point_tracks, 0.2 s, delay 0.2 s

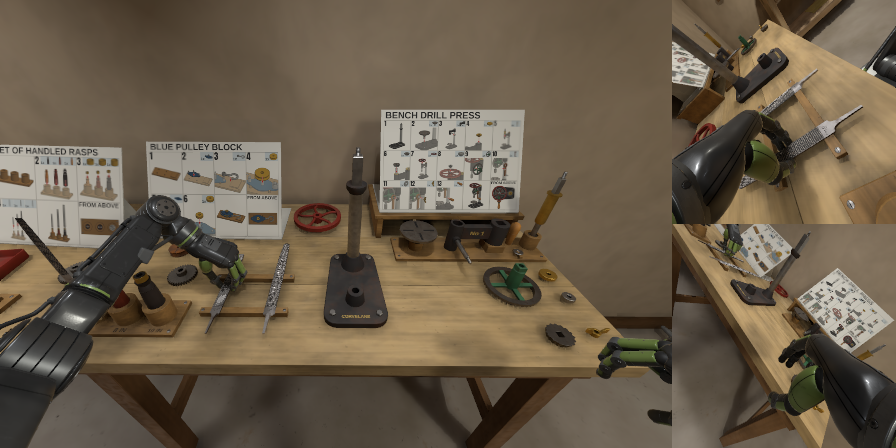R 415 233 365, -13 68 73, -50 -68 54, 48, tips 15 16 124, 24 78 125, 6 79 125, -10 41 65, -21 39 60. L -270 149 649, 0 82 57, -100 -1 1, 17, tips 15 -30 124, 24 -62 125, 7 -62 125, -10 -40 60, -21 -40 54. Base. Camera 516, 0 -82 -57
0: (741.2, 366.4, 0.277)
1: (661.7, 416.5, 0.346)
2: (607.4, 366.6, 0.383)
3: (0.015, 0.016, 0.124)
4: (0.024, 0.078, 0.125)
5: (0.006, 0.079, 0.125)
6: (-0.010, 0.041, 0.065)
7: (-0.021, 0.039, 0.060)
10: (213.3, 245.7, 0.581)
11: (218.7, 283.0, 0.650)
12: (233.7, 283.1, 0.649)
13: (0.015, -0.030, 0.124)
14: (0.024, -0.062, 0.125)
15: (0.007, -0.062, 0.125)
16: (-0.010, -0.040, 0.060)
17: (-0.021, -0.040, 0.054)
base: (0.000, 0.000, 0.000)

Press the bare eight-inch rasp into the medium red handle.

0: (740.6, 366.2, 0.278)
1: (661.4, 416.3, 0.346)
2: (607.0, 366.3, 0.383)
7: (-0.021, 0.039, 0.059)
10: (206.0, 231.5, 0.555)
11: (216.3, 270.1, 0.628)
12: (225.8, 270.2, 0.628)
13: (0.016, -0.044, 0.120)
14: (0.023, -0.055, 0.123)
15: (0.006, -0.055, 0.122)
16: (-0.010, -0.041, 0.057)
17: (-0.021, -0.041, 0.052)
